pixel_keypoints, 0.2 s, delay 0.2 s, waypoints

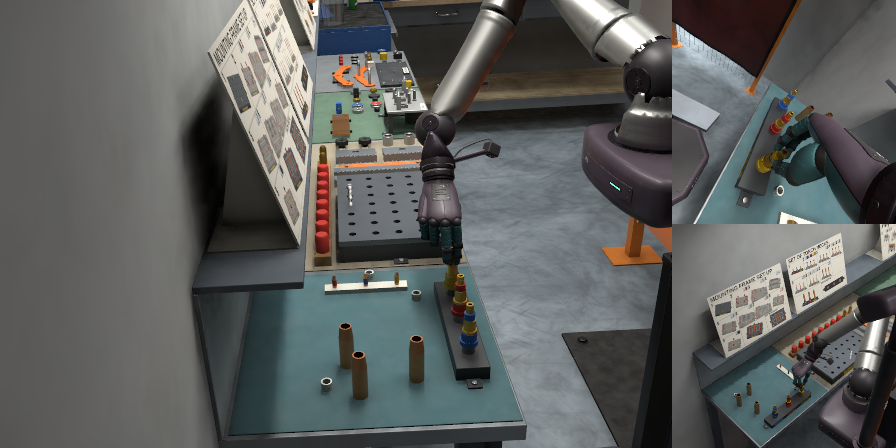R 212 56 1304, 10 91 39, -9 40 -91, 8, tips 15 33 124, 24 58 126, 6 55 125, -10 43 56, -22 42 51. Base. Camera 753, -6 -89 -45

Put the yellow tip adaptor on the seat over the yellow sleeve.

R612454503615541498612548505t504517495i497486494m500497498r500499500l501499501 B500501500
